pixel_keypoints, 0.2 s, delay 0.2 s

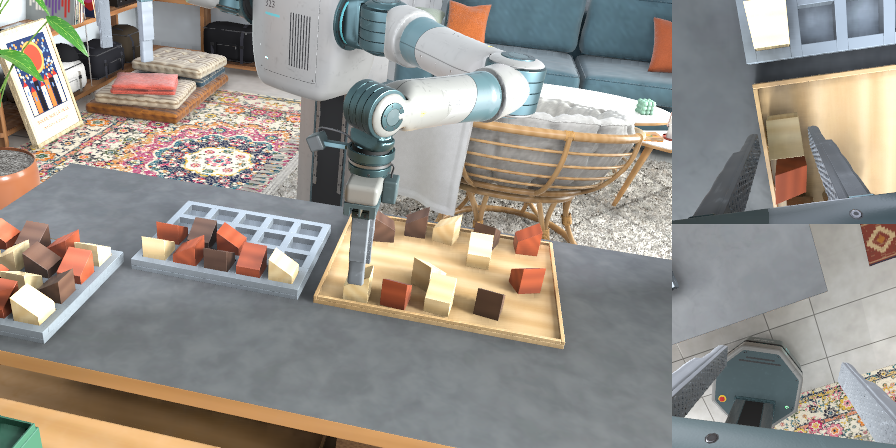R -432 -362 1391, -7 88 47, -77 -35 54, 128. L 38 66 1068, -7 88 47, 21 -45 87, 56. Base. Camera 620, 7 -88 -47

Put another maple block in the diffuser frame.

R286149500 L528481513526562511517599512 B500500500
